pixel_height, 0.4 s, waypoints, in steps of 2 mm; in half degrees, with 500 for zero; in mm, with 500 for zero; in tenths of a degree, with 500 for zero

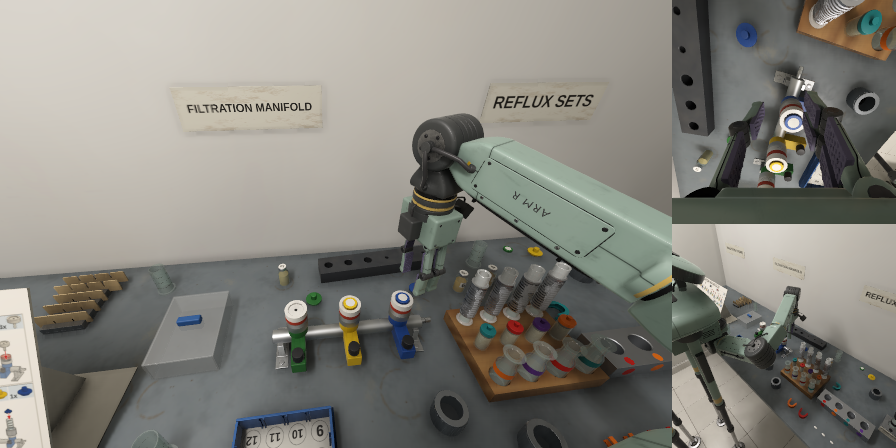R 150 347 353, 0 100 0, 39 0 -92, 46. Base. Camera 1353, 0 55 83, 100 0 0

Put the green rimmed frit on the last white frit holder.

R441251497501497499500 B500500500
